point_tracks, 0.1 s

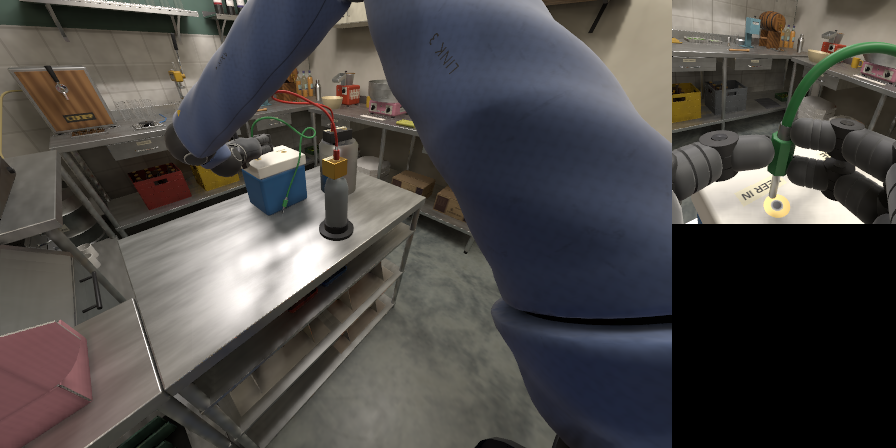R -286 -283 782, -5 -49 87, 99 -12 -1, 9, tips 0 -18 159, 15 13 160, -15 13 161. Base. Camera 1343, 0 -80 -60
0: (242.3, 148.7, 0.677)
1: (249.0, 142.4, 0.782)
2: (257.2, 141.4, 0.782)
3: (0.000, -0.018, 0.159)
4: (0.015, 0.013, 0.160)
5: (-0.015, 0.013, 0.161)
base: (0.000, 0.000, 0.000)

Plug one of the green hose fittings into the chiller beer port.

0: (242.4, 148.7, 0.677)
1: (250.3, 142.2, 0.782)
2: (256.0, 141.5, 0.782)
3: (0.000, -0.003, 0.151)
4: (0.015, 0.001, 0.154)
5: (-0.015, -0.002, 0.153)
